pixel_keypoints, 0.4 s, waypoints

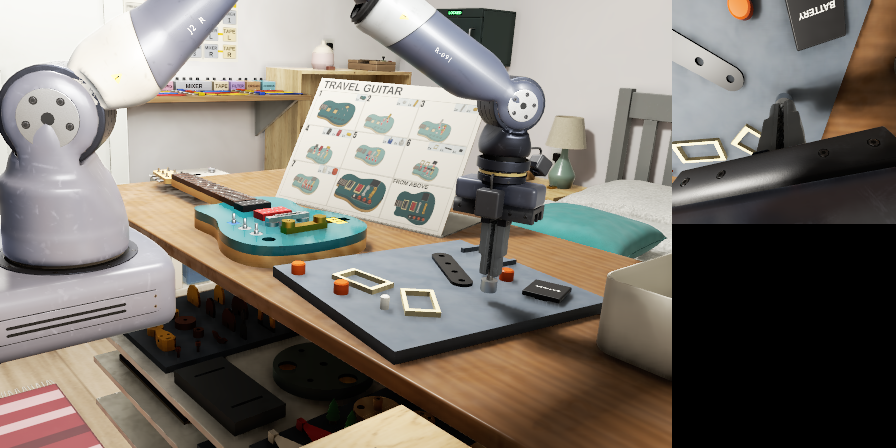R 216 58 909, -5 97 26, 82 19 -54, 4. Base. Camera 354, 4 -96 -26

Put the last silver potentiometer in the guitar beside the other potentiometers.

R620376521606499519618503522 B500500500
